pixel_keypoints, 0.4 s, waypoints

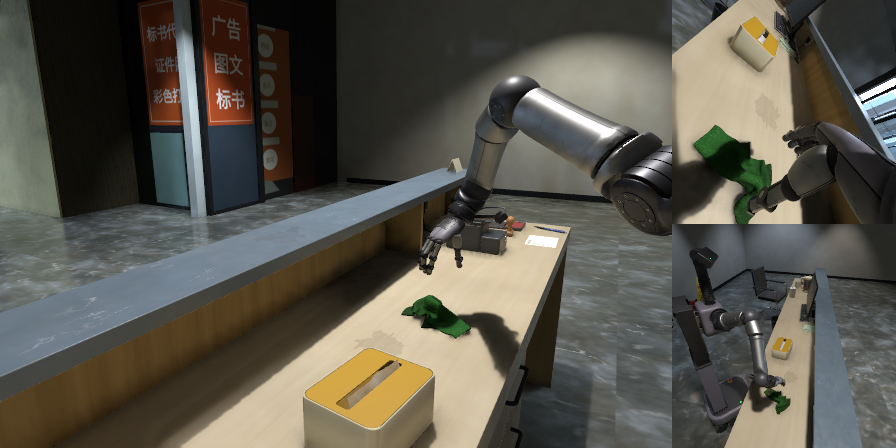R 252 99 1061, 1 97 24, -90 11 -42, 79, tips 13 -6 104, 18 85 105, 3 85 105, -10 85 102. Camera 481, -1 -97 -24

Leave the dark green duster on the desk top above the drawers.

R619462481632535480600543482t500500500i500500500m500500500r500500500
